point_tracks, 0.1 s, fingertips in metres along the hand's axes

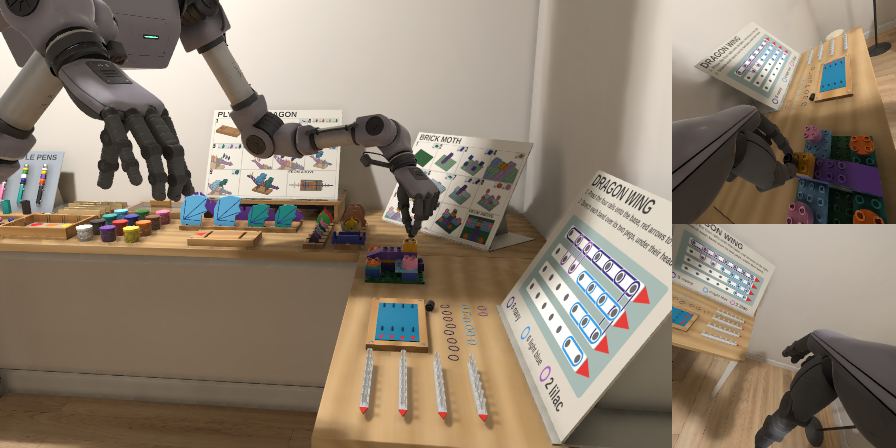R -221 -47 624, 1 97 24, 88 11 -46, 96, tips 15 -12 123, 26 105 124, 5 106 125, -16 106 122, -40 102 103. L 173 10 1235, 0 98 21, -52 -17 84, 2, tips 16 -35 124, 21 -59 125, 5 -45 62, -12 -43 56, -28 -40 51. Base. Camera 414, -1 -97 -25
0: (129.3, 71.8, 0.595)
1: (104.7, 178.3, 0.651)
2: (178.3, 185.7, 0.597)
3 thumb: (0.015, -0.012, 0.123)
4 index: (0.026, 0.105, 0.124)
5 middle: (0.005, 0.106, 0.125)
6 ring: (-0.016, 0.106, 0.122)
7 little: (-0.040, 0.102, 0.103)
10: (413.5, 173.8, 1.210)
11: (409.1, 226.4, 1.244)
12: (415.3, 228.1, 1.226)
13 thumb: (0.016, -0.035, 0.124)
14 index: (0.021, -0.059, 0.125)
15 middle: (0.005, -0.045, 0.062)
16 ring: (-0.012, -0.043, 0.056)
17 little: (-0.028, -0.040, 0.051)
base: (0.000, 0.000, 0.000)

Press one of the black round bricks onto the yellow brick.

0: (129.2, 71.9, 0.595)
1: (104.6, 178.4, 0.651)
2: (178.2, 185.8, 0.597)
10: (413.7, 175.1, 1.210)
11: (409.7, 227.7, 1.243)
12: (415.3, 229.4, 1.226)
13 thumb: (0.021, -0.056, 0.115)
14 index: (0.020, -0.038, 0.116)
15 middle: (0.005, -0.044, 0.063)
16 ring: (-0.012, -0.043, 0.055)
17 little: (-0.027, -0.040, 0.051)
